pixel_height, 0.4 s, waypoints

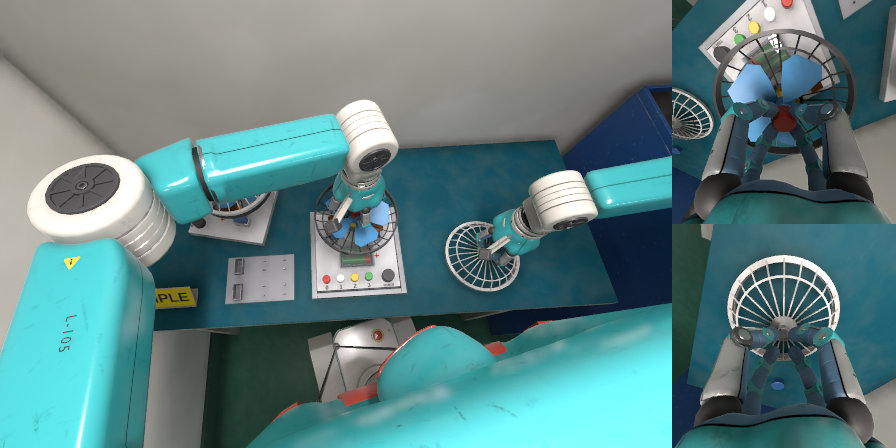R 319 621 199, 0 100 0, 20 0 98, 19, tips 0 -16 123, 16 0 123, 0 16 123, -16 0 123. L 30 534 245, 0 100 0, -96 0 -28, 21, tips 0 17 121, 17 0 122, 0 -17 122, -17 0 122. Base. Camera 694, -2 93 38, 100 2 0

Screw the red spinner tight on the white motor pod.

R488249049500500500492t500505500i497500500m500496500r505500500 L356209161500499500513t500508500i508500500m500493500r492500500 B500500500
